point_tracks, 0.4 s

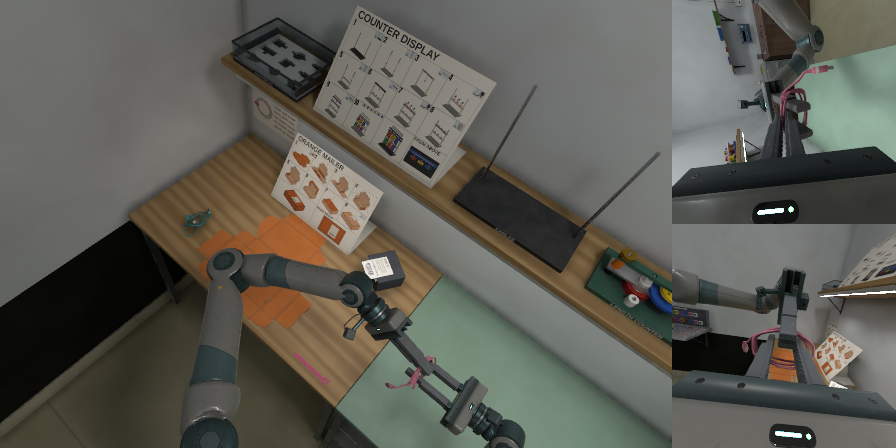R 197 351 1098, -77 -57 29, 63 -59 50, 34. L 217 350 1074, 66 75 3, -39 30 87, 6. Base. Camera 2308, 11 -56 -82
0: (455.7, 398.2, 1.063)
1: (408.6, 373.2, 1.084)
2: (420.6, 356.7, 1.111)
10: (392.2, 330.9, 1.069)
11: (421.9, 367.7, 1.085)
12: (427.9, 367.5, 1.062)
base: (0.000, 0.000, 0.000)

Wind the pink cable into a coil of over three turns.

0: (457.3, 400.0, 1.057)
1: (409.9, 374.8, 1.079)
2: (421.9, 358.1, 1.106)
10: (392.1, 330.9, 1.069)
11: (422.6, 367.7, 1.082)
12: (427.2, 367.5, 1.065)
